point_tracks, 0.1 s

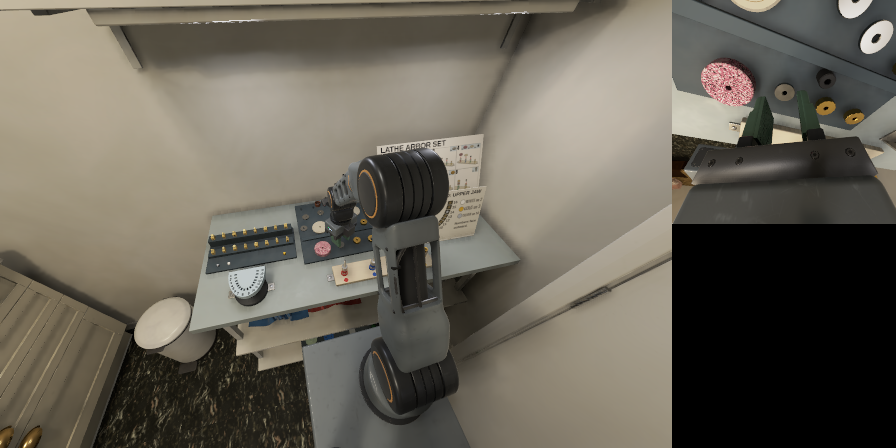R 16 49 778, 0 67 75, 73 -51 45, 32. Base. Camera 664, 0 -67 -75
0: (340.3, 212.9, 0.689)
1: (334.2, 241.2, 0.766)
2: (345.1, 233.1, 0.790)
base: (0.000, 0.000, 0.000)

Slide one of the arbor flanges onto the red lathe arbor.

0: (340.2, 215.9, 0.698)
1: (334.1, 243.5, 0.776)
2: (345.0, 235.5, 0.799)
base: (0.000, 0.000, -0.001)
